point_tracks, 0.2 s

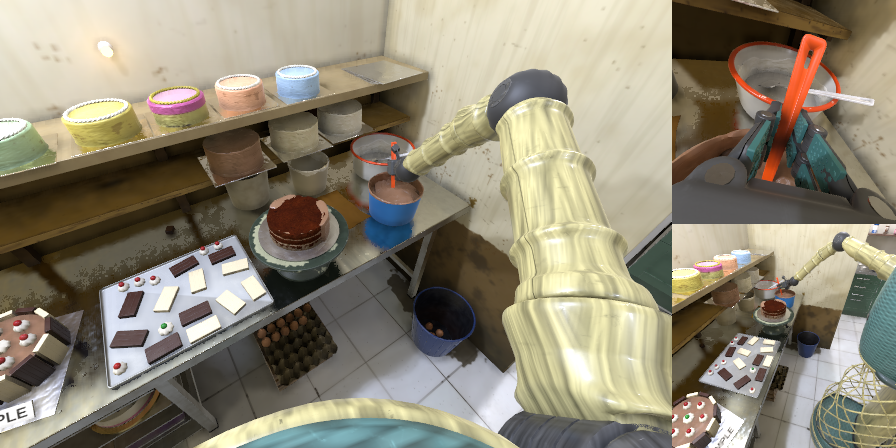R 236 -240 1198, -3 -25 97, 100 -4 2, 18. Base. Camera 1641, 0 -73 -69
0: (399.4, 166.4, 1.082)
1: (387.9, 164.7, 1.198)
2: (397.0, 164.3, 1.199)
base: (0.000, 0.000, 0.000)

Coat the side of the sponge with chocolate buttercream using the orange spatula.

0: (401.4, 170.3, 1.061)
1: (391.4, 168.2, 1.177)
2: (396.4, 168.0, 1.177)
